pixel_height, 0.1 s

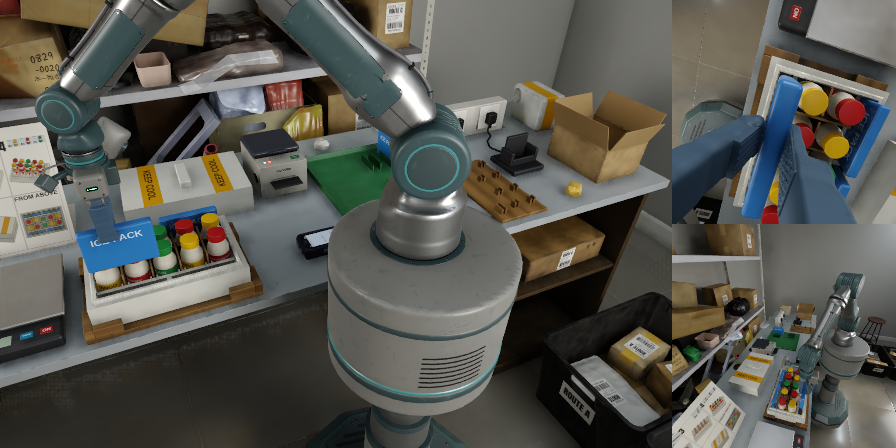R -424 572 776, 0 100 1, -41 -1 91, 19. Base. Camera 790, 1 58 81, 100 -1 0

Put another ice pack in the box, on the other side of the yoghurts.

R109234206500500500490 B500500500
